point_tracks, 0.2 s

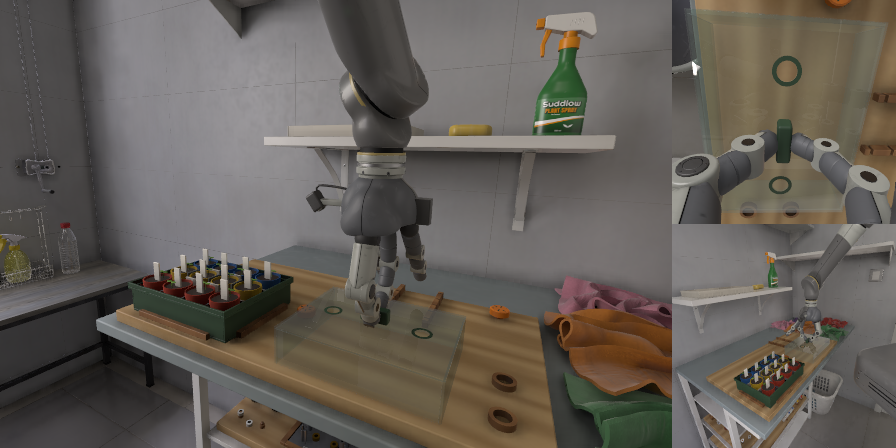R 54 110 460, -1 97 24, 46 -21 86, 8, tips 0 -17 175, 30 117 164, 0 15 177, -30 121 161. Base. Camera 294, 3 -98 -19
0: (377.9, 218.1, 0.431)
1: (370.8, 308.3, 0.448)
2: (378.3, 299.8, 0.472)
3: (0.000, -0.017, 0.175)
4: (0.030, 0.117, 0.164)
5: (0.000, 0.015, 0.177)
6: (-0.030, 0.121, 0.161)
base: (0.000, 0.000, 0.000)

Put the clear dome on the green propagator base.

0: (378.1, 214.3, 0.430)
1: (372.1, 303.6, 0.450)
2: (377.5, 297.6, 0.467)
3: (0.000, 0.004, 0.165)
4: (0.030, 0.111, 0.168)
5: (0.000, -0.016, 0.161)
6: (-0.030, 0.113, 0.167)
